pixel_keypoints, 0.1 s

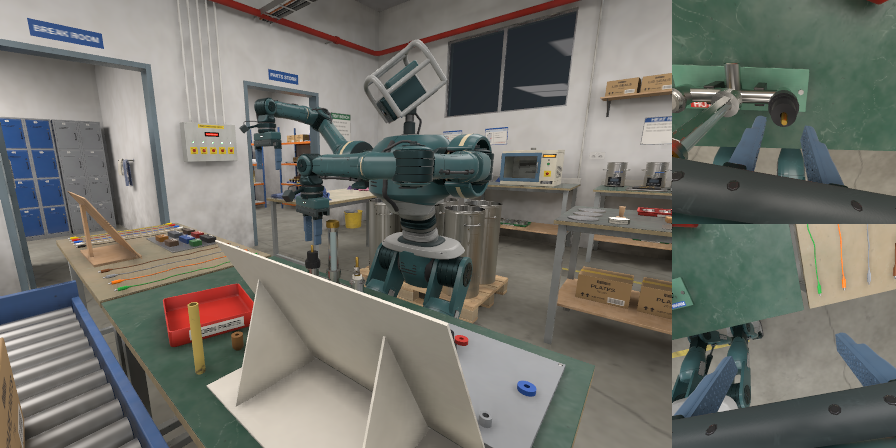R -250 -214 1199, 2 98 20, -72 -13 68, 110. L -66 42 927, 1 98 21, -57 -17 81, 40. Base. Camera 395, -2 -98 -20

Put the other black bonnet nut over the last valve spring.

L482449518476507518491514516 B500500500
